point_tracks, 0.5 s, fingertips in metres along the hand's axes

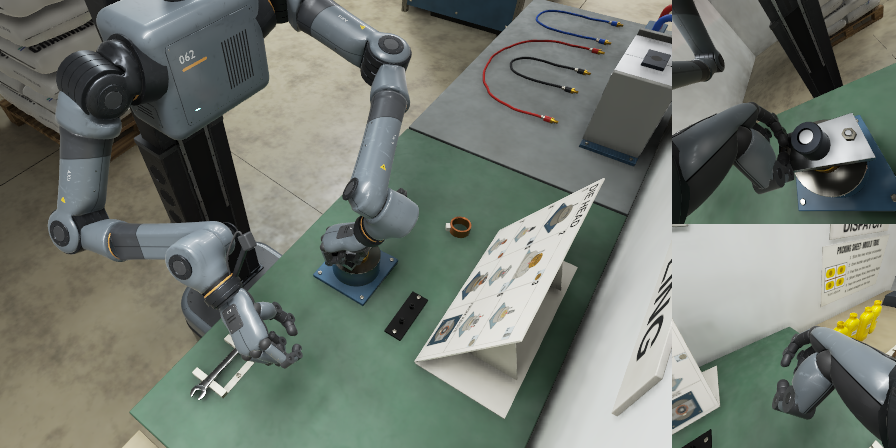R -66 199 801, 73 40 56, 11 74 -66, 9, tips 17 28 108, 26 64 109, 6 44 75, -13 40 66. L 16 77 1027, 5 65 76, 96 18 -22, 1, tips 17 -33 107, 25 -57 109, 6 -45 68, -13 -41 60. Base. Camera 918, -3 -65 -76
0: (235.6, 321.7, 0.734)
1: (295.4, 333.9, 0.811)
2: (296.3, 349.7, 0.792)
3 thumb: (0.017, 0.028, 0.108)
4 index: (0.026, 0.064, 0.109)
5 middle: (0.006, 0.044, 0.075)
6 ring: (-0.013, 0.040, 0.066)
10: (340.5, 222.3, 0.936)
11: (347.2, 259.6, 1.025)
12: (337.8, 257.6, 1.029)
13 thumb: (0.017, -0.033, 0.107)
14 index: (0.025, -0.057, 0.109)
15 middle: (0.006, -0.045, 0.068)
16 ring: (-0.013, -0.041, 0.060)
base: (0.000, 0.000, 0.000)

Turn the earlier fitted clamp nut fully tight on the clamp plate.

0: (235.8, 322.3, 0.733)
1: (295.6, 334.5, 0.811)
2: (296.5, 350.1, 0.792)
4 index: (0.025, 0.064, 0.109)
5 middle: (0.006, 0.044, 0.074)
10: (340.5, 222.3, 0.938)
11: (346.2, 261.2, 1.024)
12: (339.7, 256.0, 1.034)
13 thumb: (0.020, -0.049, 0.099)
14 index: (0.024, -0.041, 0.098)
15 middle: (0.006, -0.045, 0.066)
16 ring: (-0.013, -0.042, 0.059)
